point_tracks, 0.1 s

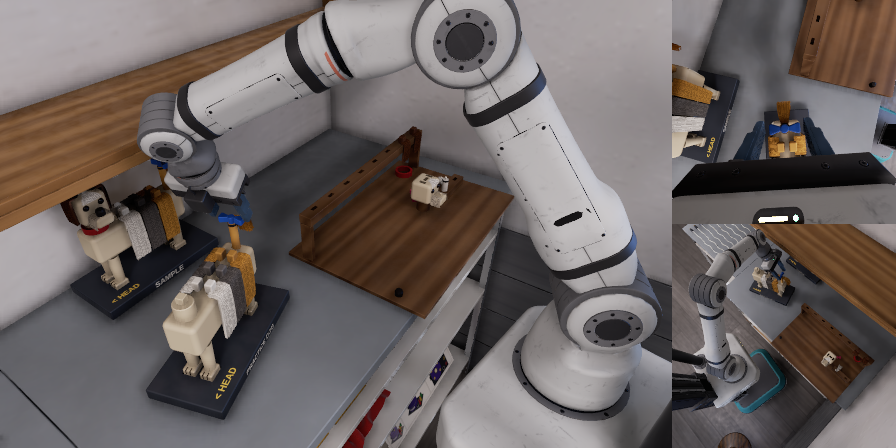R -179 -22 809, 15 45 88, 96 16 -24, 52. Base. Camera 699, -2 -80 -60
0: (200.3, 171.3, 0.703)
1: (209.2, 206.9, 0.817)
2: (247.9, 213.2, 0.800)
base: (0.000, 0.000, 0.000)

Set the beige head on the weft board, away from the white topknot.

0: (207.7, 160.4, 0.704)
1: (215.2, 198.2, 0.818)
2: (254.0, 204.5, 0.801)
